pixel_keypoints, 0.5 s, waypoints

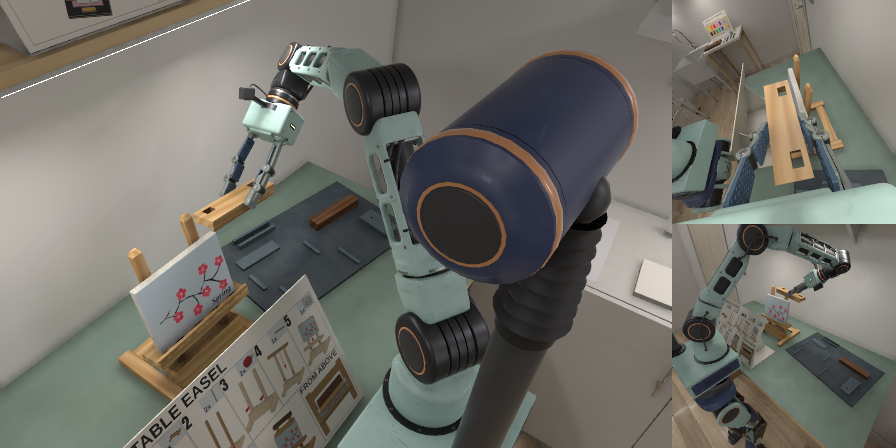R -181 -60 1046, -39 91 -14, -83 -28 48, 49. Base. Camera 1003, 4 -75 -66

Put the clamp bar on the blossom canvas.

R402366427392465433369456434 B500500500
